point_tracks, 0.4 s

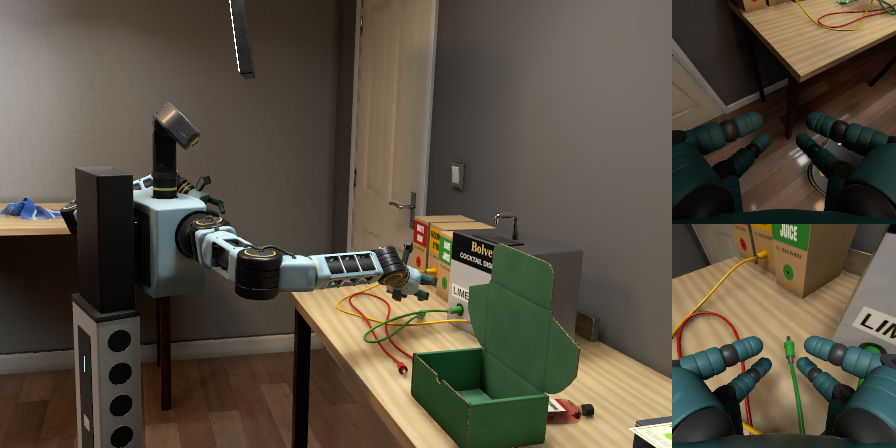R 195 164 1644, 37 32 87, 89 13 -43, 32, tips 19 -24 109, 19 24 109, -19 21 131, -19 -21 131. L -376 -12 2122, 77 63 -11, -27 17 -95, 34, tips 19 25 110, 19 -25 109, -19 -21 131, -19 21 131. Base. Camera 546, 4 -98 -18
0: (398.8, 276.1, 1.540)
1: (402.6, 286.1, 1.656)
2: (422.2, 289.8, 1.633)
3: (0.019, -0.024, 0.109)
4: (0.019, 0.024, 0.109)
5: (-0.019, 0.021, 0.131)
6: (-0.019, -0.021, 0.131)
10: (191.7, 196.2, 2.135)
11: (215.6, 220.7, 2.097)
12: (222.8, 218.0, 2.147)
13: (0.019, 0.025, 0.110)
14: (0.019, -0.025, 0.109)
15: (-0.019, -0.021, 0.131)
16: (-0.019, 0.021, 0.131)
base: (0.000, 0.000, 0.000)

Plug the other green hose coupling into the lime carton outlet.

0: (406.1, 279.3, 1.560)
1: (406.9, 288.5, 1.677)
2: (426.8, 291.4, 1.657)
4: (0.019, 0.025, 0.109)
10: (191.8, 196.2, 2.135)
11: (215.7, 220.7, 2.097)
12: (222.8, 218.1, 2.147)
15: (-0.019, -0.022, 0.130)
16: (-0.019, 0.021, 0.130)
